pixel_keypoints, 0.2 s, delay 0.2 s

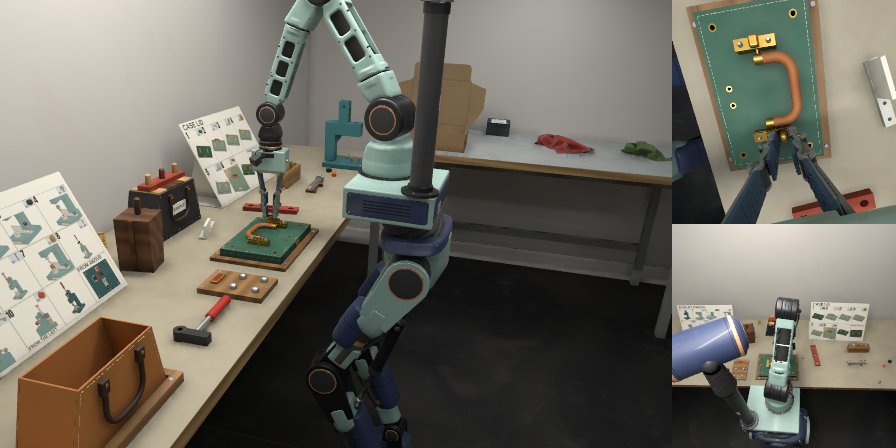R -190 -39 1676, -4 94 34, -99 -9 13, 16. Base. Camera 638, 4 -94 -35

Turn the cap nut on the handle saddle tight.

R434419501436482496433478507 B500500500
